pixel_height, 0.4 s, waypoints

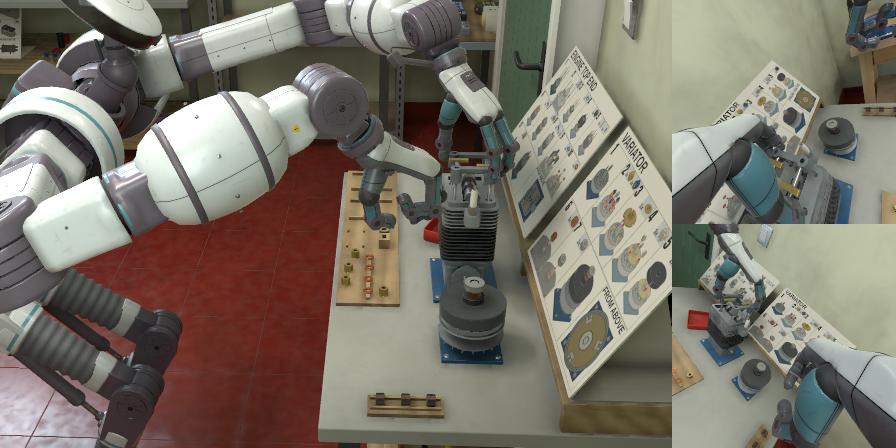R 91 610 1065, 0 100 0, 96 0 29, 8, tips 24 38 133, 26 79 135, 8 54 93. L 232 643 1358, 1 100 2, -72 -1 70, 93, tips 22 -3 154, 31 -119 154, 5 -113 155. Base. Camera 896, -1 49 87, 100 1 0

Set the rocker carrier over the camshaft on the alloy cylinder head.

R402226286500500500501t500500500i500500500m501500500 L469162249500500500485t501478500i499518501m500504500
